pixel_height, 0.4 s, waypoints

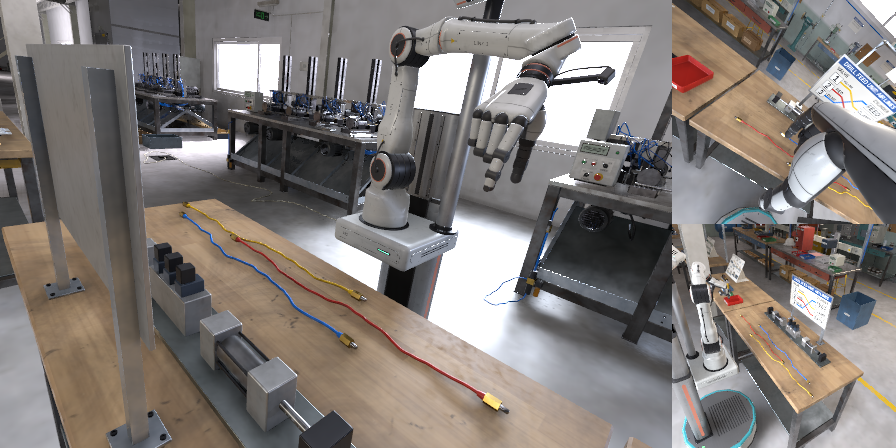R 348 127 701, 1 100 0, -71 1 -71, 79, tips 22 -3 177, 21 133 178, 9 62 105, -14 57 94, -30 56 85. Base. Camera 445, 4 35 94, 99 -11 0

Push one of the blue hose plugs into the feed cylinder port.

R464208258499501495472t500520500i500479499m500501501r500500500l500500500
